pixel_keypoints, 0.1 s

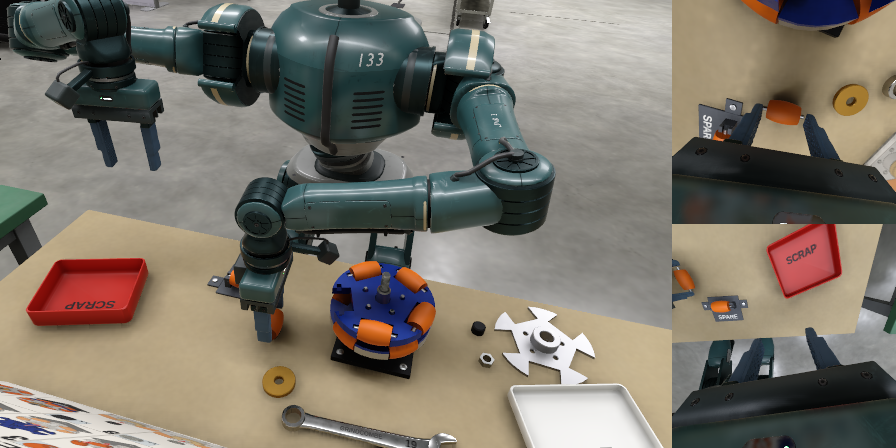R -313 -99 682, -5 79 61, -100 -9 3, 58. L -101 144 687, -5 79 61, -16 60 -79, 58. Base. Camera 1369, 5 -79 -61

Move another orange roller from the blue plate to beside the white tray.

R277288500 B500500500
